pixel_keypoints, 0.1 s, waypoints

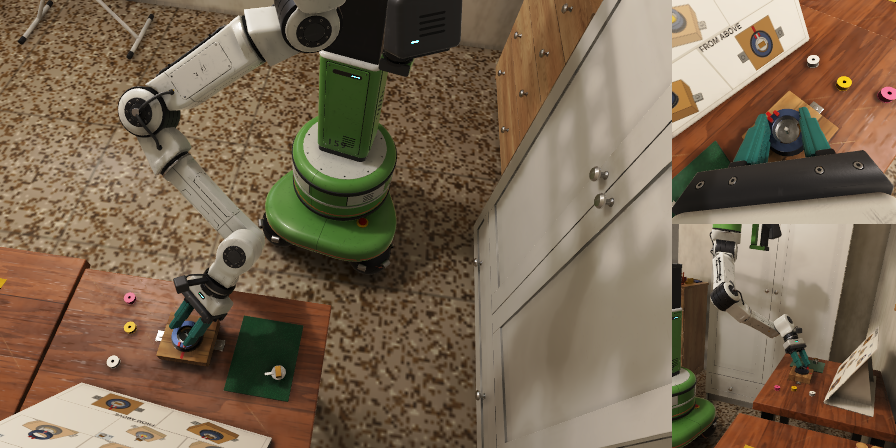R -322 227 1008, -58 77 26, -69 -64 34, 40. Base. Camera 1062, 5 -52 -85

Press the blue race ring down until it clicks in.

R378599510358675511342645510 B500500500
